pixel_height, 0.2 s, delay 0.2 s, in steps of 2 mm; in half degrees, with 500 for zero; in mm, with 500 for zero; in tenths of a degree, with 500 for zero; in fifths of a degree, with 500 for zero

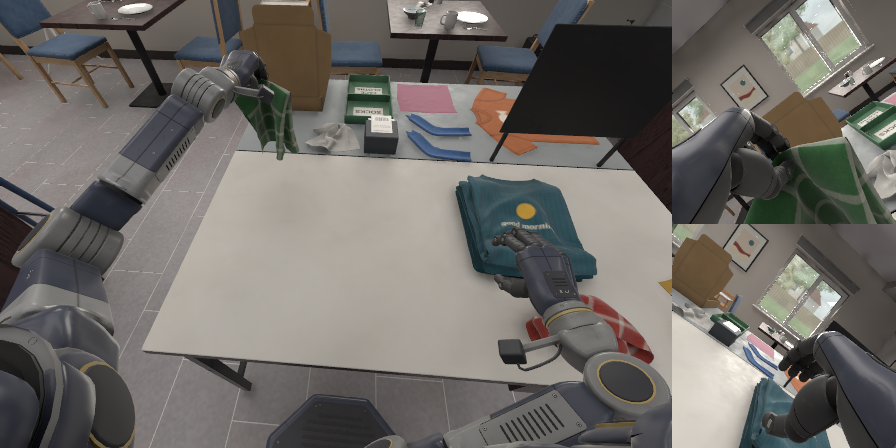R 304 450 264, -1 77 64, -1 -64 77, 52, tips 15 13 124, 21 80 125, 4 81 125, -13 81 122, -28 83 110. L -180 332 683, 12 77 63, -13 64 -76, 0, tips 16 -46 121, 21 -60 125, 4 -59 124, -13 -55 122, -27 -57 109. Base. Head 5 52. Camera 1473, 0 79 61, 100 0 0

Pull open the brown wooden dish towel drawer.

R500260511500500500500t500500500i500500500m500500500r500501500l500500500 L260085570500500500500t502489495i499510497m500503498r500500500l500500500 B500500500
